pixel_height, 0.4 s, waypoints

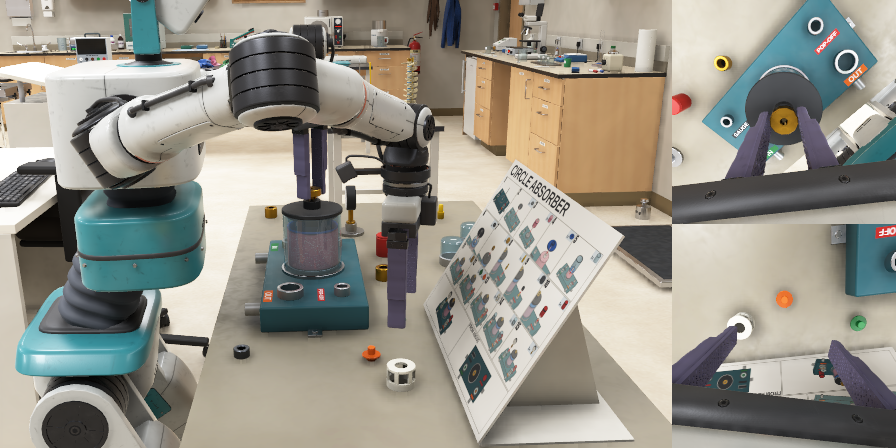R 93 409 957, -1 100 0, 22 0 98, 120. L -48 309 1240, 0 100 0, -57 0 -82, 35. Base. Camera 506, 0 29 96, 100 1 0

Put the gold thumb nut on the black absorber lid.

R402300098 L310189197500558500510 B500500500
